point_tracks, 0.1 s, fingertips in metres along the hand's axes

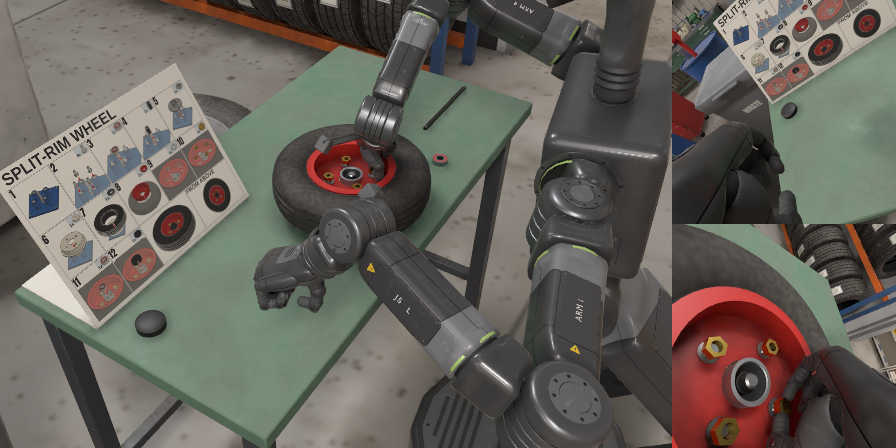R 80 -102 1427, 23 70 68, -22 -64 74, 5, tips 18 32 107, 18 60 108, 7 44 67, -10 41 60, -21 41 54. L -65 116 1033, 0 75 66, 92 26 -29, 9, tips 18 -30 106, 18 -65 108, 6 -43 74, -10 -40 66, -22 -39 59. Base. Camera 940, 0 -75 -66
0: (363.0, 124.0, 1.346)
1: (376.9, 175.6, 1.418)
2: (373.6, 168.1, 1.436)
3 thumb: (0.018, 0.032, 0.107)
4 index: (0.018, 0.060, 0.108)
5 middle: (0.007, 0.044, 0.067)
6 ring: (-0.010, 0.041, 0.060)
7 little: (-0.021, 0.041, 0.054)
10: (286.3, 243.0, 0.954)
11: (299.1, 306.9, 1.029)
12: (280.6, 301.0, 1.037)
13 thumb: (0.018, -0.030, 0.106)
14 index: (0.018, -0.065, 0.108)
15 middle: (0.006, -0.043, 0.074)
16 ring: (-0.010, -0.040, 0.066)
17 little: (-0.022, -0.039, 0.059)
base: (0.000, 0.000, 0.000)

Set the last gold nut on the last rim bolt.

0: (363.2, 124.6, 1.346)
1: (377.0, 175.9, 1.419)
2: (373.9, 169.0, 1.436)
3 thumb: (0.017, 0.033, 0.106)
4 index: (0.018, 0.059, 0.107)
7 little: (-0.022, 0.041, 0.053)
10: (286.4, 243.2, 0.954)
11: (299.2, 307.1, 1.029)
12: (280.5, 301.1, 1.037)
14 index: (0.018, -0.064, 0.108)
